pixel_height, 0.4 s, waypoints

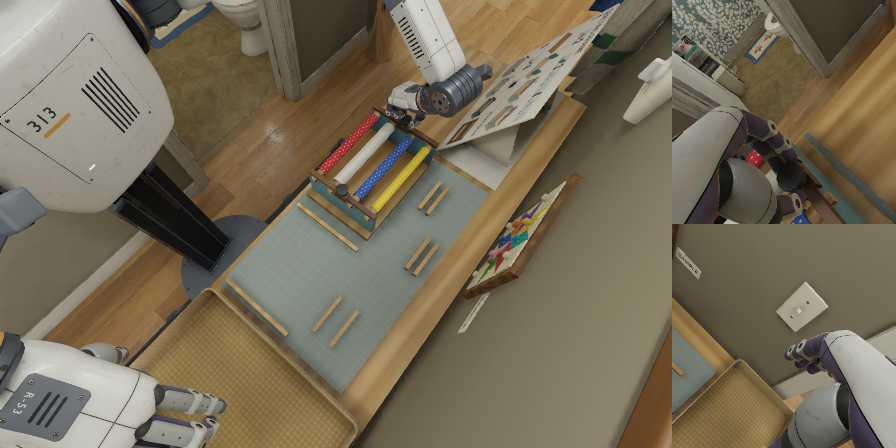R -179 365 -26, 0 100 0, 90 0 -44, 96, tips 15 -12 123, 21 106 124, 4 106 125, -13 107 122, -28 104 102. L 161 663 536, 0 100 0, 54 0 -84, 25, tips 16 -27 124, 24 -68 125, 6 -66 126, -10 -40 66, -22 -39 60. Base. Camera 802, -2 93 37, 100 2 0

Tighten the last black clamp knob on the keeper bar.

R164382436t500500500 L406118139499552500483t500489497i499507499m500508497r500500497l501500498 B500499500
